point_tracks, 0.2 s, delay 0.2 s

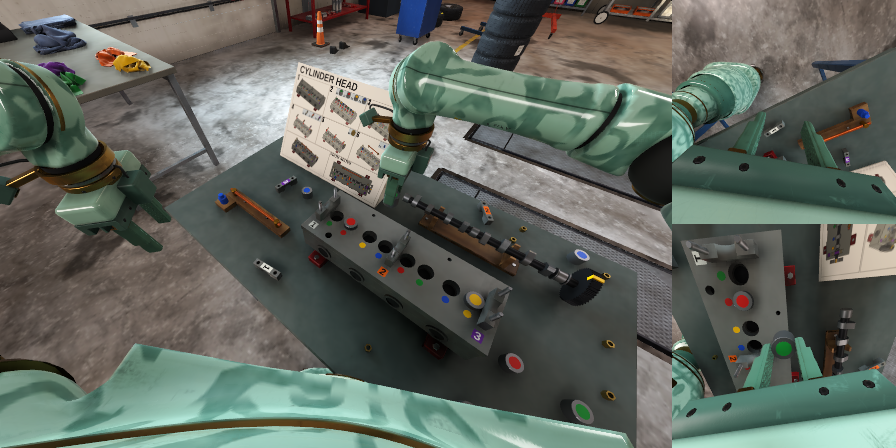R 121 -66 471, 1 61 79, 51 -69 52, 31. L -305 11 381, 1 59 81, -19 -79 58, 51. Base. Camera 529, 0 -59 -80
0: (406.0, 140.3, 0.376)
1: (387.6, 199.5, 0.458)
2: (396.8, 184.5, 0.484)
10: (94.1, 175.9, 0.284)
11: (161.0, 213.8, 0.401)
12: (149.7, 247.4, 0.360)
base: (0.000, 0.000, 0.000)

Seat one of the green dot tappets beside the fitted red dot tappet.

0: (347.7, 139.3, 0.375)
1: (342.5, 193.7, 0.466)
2: (348.2, 188.4, 0.475)
10: (93.9, 176.0, 0.284)
11: (161.0, 213.8, 0.401)
12: (149.7, 247.5, 0.360)
